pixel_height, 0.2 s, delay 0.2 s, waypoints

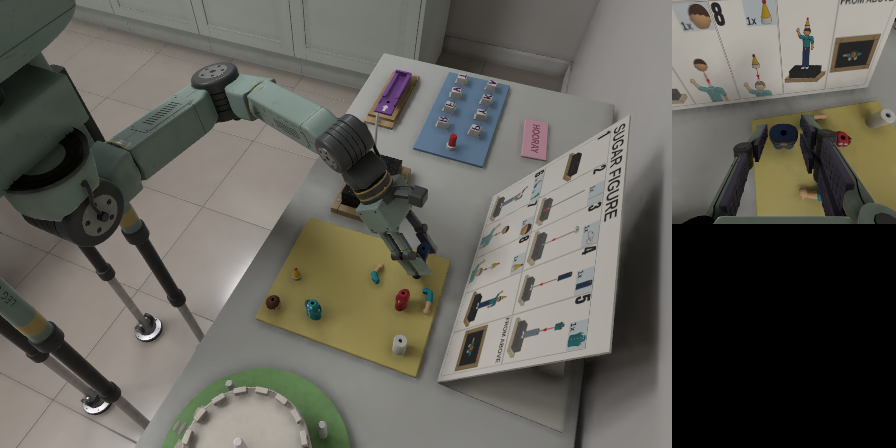R 137 694 464, 55 77 -33, -52 0 -85, 42. Base. Camera 758, -1 79 61, 100 2 0

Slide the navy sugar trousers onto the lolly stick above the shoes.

R420254065499500500460 B500500500
